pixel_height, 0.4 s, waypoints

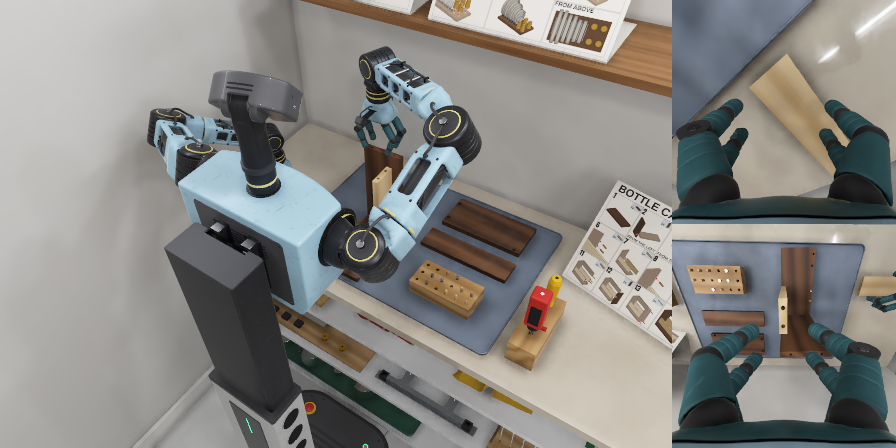R 41 897 1178, 0 100 0, -81 0 59, 50, tips 18 -33 131, 19 33 131, -19 34 131, -19 -33 131. L -259 1217 1369, 5 100 0, -97 5 -24, 85, tips 18 50 131, 19 -51 131, -19 -50 131, -19 50 131. Base. Camera 1291, -6 71 71, 100 8 0

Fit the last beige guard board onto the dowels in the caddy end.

R379142394500500500501t500500500i500500500m500500500r500500500 L266186071499442504501t500500500i500500500m500500500r500500500 B500500500
